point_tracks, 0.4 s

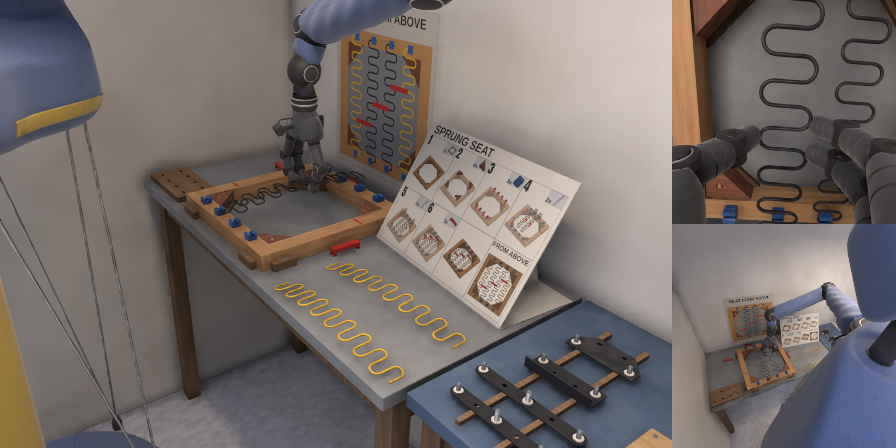R -74 -107 1520, -1 89 45, -59 -37 72, 44, tips 0 -34 177, 15 33 178, -15 32 178. Base. Camera 696, 0 -89 -45
0: (303.8, 131.2, 1.466)
1: (311.9, 183.1, 1.497)
2: (297.2, 174.4, 1.543)
3: (0.000, -0.034, 0.177)
4: (0.015, 0.033, 0.178)
5: (-0.015, 0.032, 0.178)
base: (0.000, 0.000, 0.000)

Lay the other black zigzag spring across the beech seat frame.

0: (303.4, 137.4, 1.474)
1: (309.5, 187.8, 1.511)
2: (298.6, 180.9, 1.547)
3: (0.000, -0.024, 0.174)
4: (0.015, 0.026, 0.176)
5: (-0.015, 0.024, 0.176)
